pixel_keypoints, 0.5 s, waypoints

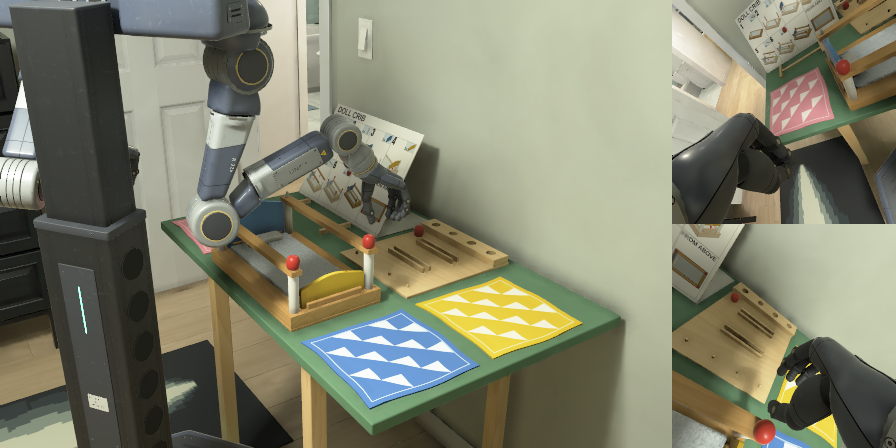R 99 -19 1535, 2 91 40, 84 -23 50, 34, tips 15 22 124, 21 71 125, 4 72 125, -13 72 122, -28 74 110. L -502 -90 1687, 1 92 39, -66 30 -69, 0, tips 13 -42 123, 22 -49 125, 3 -50 125, -13 -51 121, -28 -53 109. Base. Camera 783, 0 -92 -40

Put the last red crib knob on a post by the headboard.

R565380607557455606576444606t500499500i500500500m500500500r500501500l500501500 L286371500288445499297441502t501497500i500498500m500501500r500499500l500500500 B500500500
